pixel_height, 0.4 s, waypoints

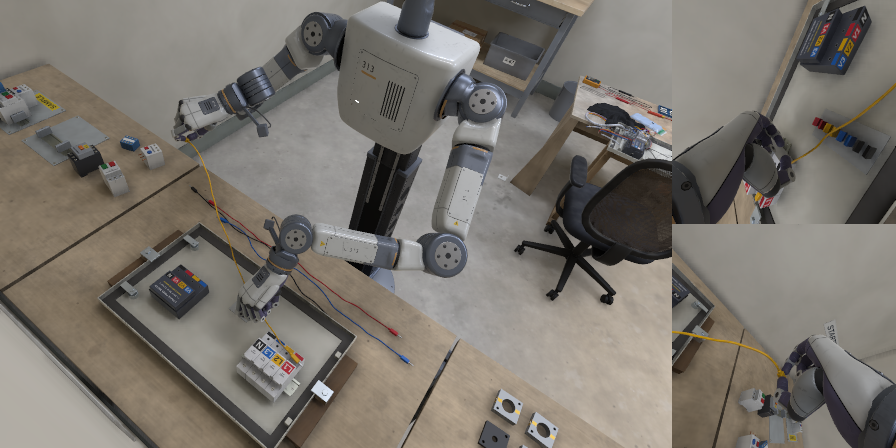R -283 665 786, -57 82 9, -64 -37 -67, 0, tips 18 36 107, 19 55 109, 6 45 62, -10 43 56, -22 42 51. L -53 855 430, 18 95 -25, 84 -2 54, 6, tips 17 -32 107, 18 -62 108, 7 -44 74, -9 -40 66, -21 -39 60. Base. Camera 942, 11 76 64, 99 -14 0

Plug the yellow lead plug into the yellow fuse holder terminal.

R182138277500500500500t502523484i506477480m500499501r500499500l501500500 L263316064520506477499t500500500i500500500m500500500r500500500l500500500 B500500500
